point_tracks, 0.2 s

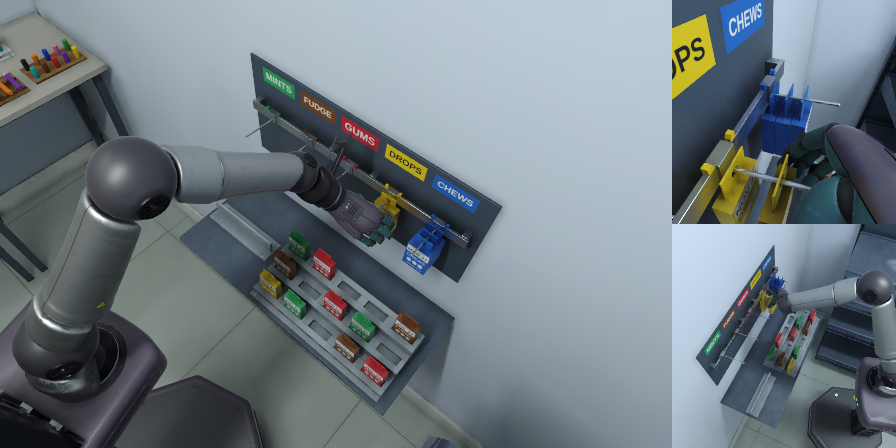R 85 -13 1005, 30 15 94, 75 57 -33, 53, tips 16 13 124, 21 81 125, 4 82 125, -12 75 122, -28 78 109. Base. Camera 1144, 4 -56 -83
0: (360.1, 207.3, 0.892)
1: (361.0, 207.8, 1.017)
2: (387.2, 226.8, 0.993)
3: (0.016, 0.013, 0.124)
4: (0.021, 0.081, 0.125)
5: (0.004, 0.082, 0.125)
6: (-0.012, 0.075, 0.122)
7: (-0.028, 0.078, 0.109)
base: (0.000, 0.000, 0.000)

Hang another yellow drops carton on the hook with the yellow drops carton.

0: (366.5, 202.0, 0.904)
1: (369.3, 205.1, 1.026)
2: (389.9, 219.8, 1.007)
3: (0.016, 0.026, 0.123)
4: (0.020, 0.073, 0.125)
5: (0.004, 0.078, 0.125)
